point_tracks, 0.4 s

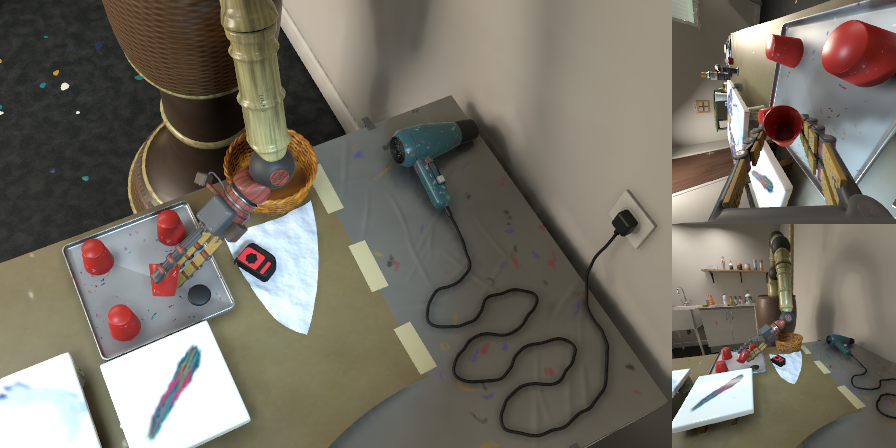R -307 89 1427, -70 70 18, 29 4 96, 52. Base. Camera 1370, 5 -49 -87
0: (212.3, 226.1, 1.406)
1: (159.0, 271.7, 1.392)
2: (178.3, 271.1, 1.461)
base: (0.000, 0.000, 0.000)

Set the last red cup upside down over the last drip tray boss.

0: (219.9, 239.1, 1.391)
1: (157.5, 259.6, 1.412)
2: (183.4, 281.9, 1.447)
